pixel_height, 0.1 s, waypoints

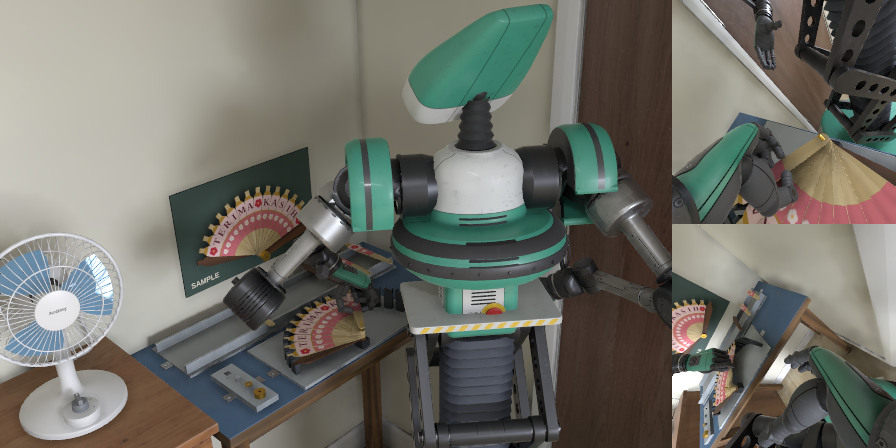R 310 907 1487, -95 23 -20, -5 53 85, 96, tips 15 -12 123, 21 106 124, 4 106 125, -13 107 122, -28 104 102. L -4 966 1561, -1 100 0, -99 -1 -11, 9, tips 18 -29 106, 18 -63 108, 7 -43 68, -10 -41 61, -21 -40 55. Base. Camera 1015, -2 42 91, 100 6 0

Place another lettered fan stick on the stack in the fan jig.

R492300108500500500500i500500500r500500500 L357313046499500498501t500501500i500499500m500500501r500500500l501501501 B500500500
